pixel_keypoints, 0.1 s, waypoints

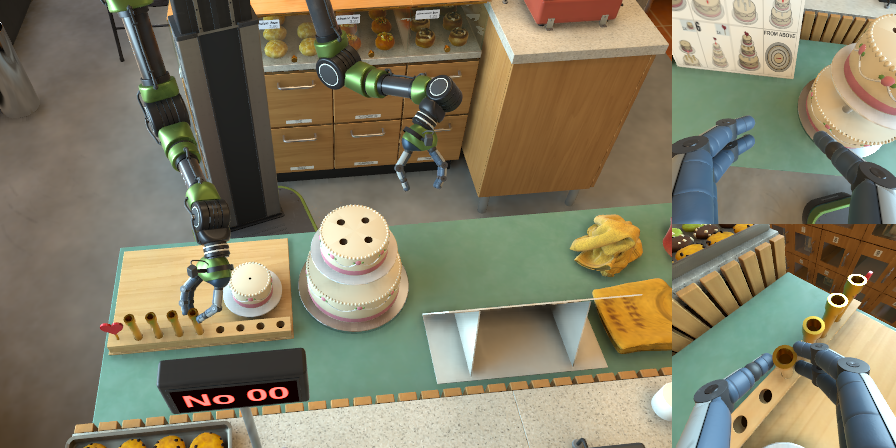R -335 210 1442, -43 88 18, -80 -47 38, 20, tips 0 -19 146, 12 18 147, -12 18 146. L 223 -104 1567, 8 98 16, -99 9 -6, 64, tips 0 41 146, 12 -40 147, -12 -40 147. Base. Camera 2169, -1 -63 -78

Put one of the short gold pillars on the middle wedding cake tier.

R378565499364636501354625499t500504500i500495500m500496500 L582369500570441500599437500t500500500i500500500m500500500 B500500500
